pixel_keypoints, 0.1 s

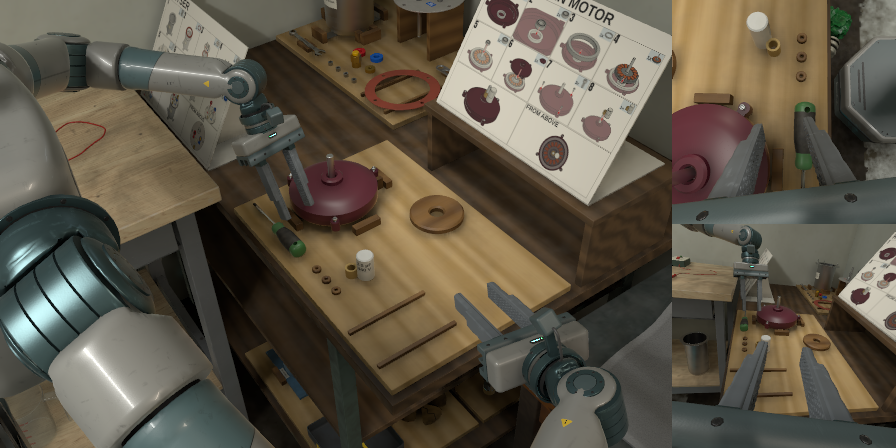R 199 104 1076, -32 -38 87, 93 -29 22, 40. L -78 -34 1492, 35 87 35, -74 48 -47, 47. Base. Camera 1055, -8 -75 -66

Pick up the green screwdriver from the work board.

R686676500 L429411508436507504465485499 B500500500
